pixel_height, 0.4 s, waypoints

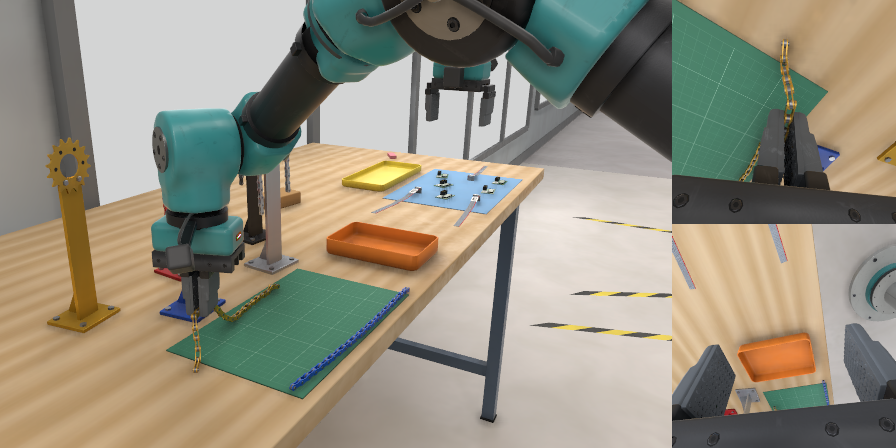R 232 151 1101, 0 100 1, 84 0 -54, 94. L -160 311 635, -2 100 -1, -99 -2 14, 5. Camera 377, 0 32 95, 100 -1 0

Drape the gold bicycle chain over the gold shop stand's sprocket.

R457116226 L196227159495507514495
